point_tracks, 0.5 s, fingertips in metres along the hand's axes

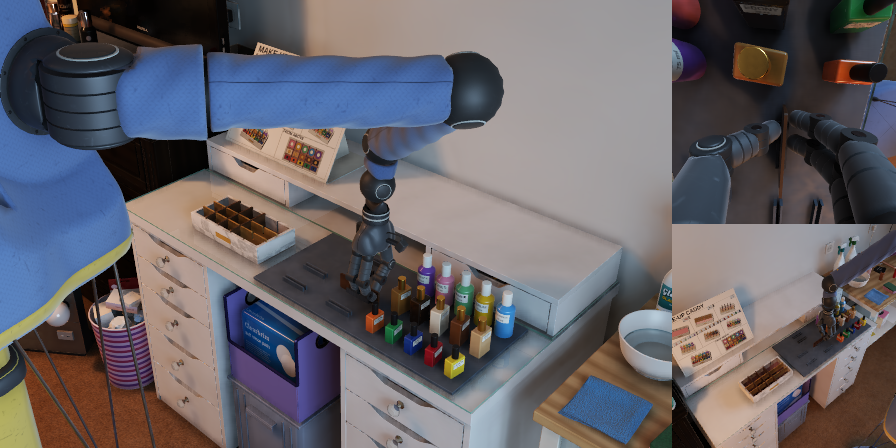R 81 146 1860, -3 87 48, -69 33 -64, 7, tips 0 -15 177, 15 15 179, -15 15 178. Base. Camera 1136, -1 -86 -51
0: (373.2, 241.6, 1.802)
1: (374.6, 284.6, 1.869)
2: (366.7, 289.2, 1.851)
3 thumb: (0.000, -0.015, 0.177)
4 index: (0.015, 0.015, 0.179)
5 middle: (-0.015, 0.015, 0.178)
base: (0.000, 0.000, 0.000)

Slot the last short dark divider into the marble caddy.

0: (373.3, 241.6, 1.802)
1: (373.5, 285.3, 1.866)
2: (367.7, 288.6, 1.853)
3 thumb: (0.000, -0.004, 0.173)
4 index: (0.015, 0.005, 0.176)
5 middle: (-0.015, 0.005, 0.176)
